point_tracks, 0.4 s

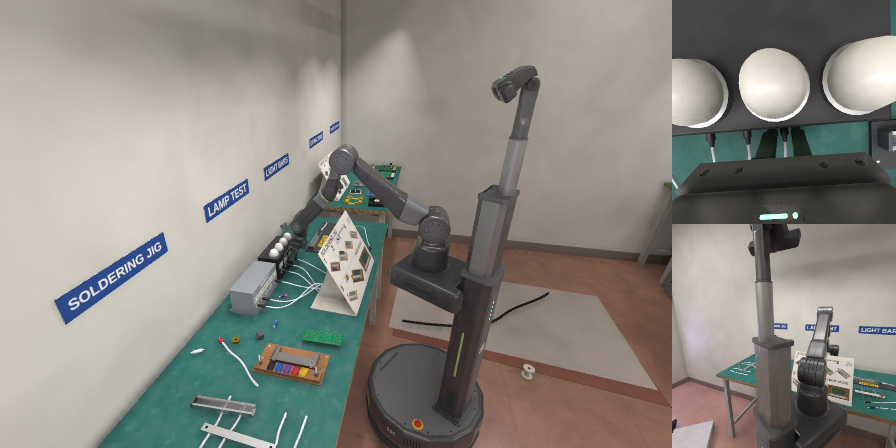R -207 164 1595, -26 84 47, 24 -42 88, 19. Base. Camera 1666, -1 -90 -43
0: (297.8, 236.3, 1.538)
1: (291.3, 258.5, 1.578)
2: (294.1, 254.5, 1.612)
base: (0.000, 0.000, 0.000)

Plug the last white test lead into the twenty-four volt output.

0: (298.1, 234.9, 1.534)
1: (291.3, 257.6, 1.571)
2: (294.6, 252.8, 1.612)
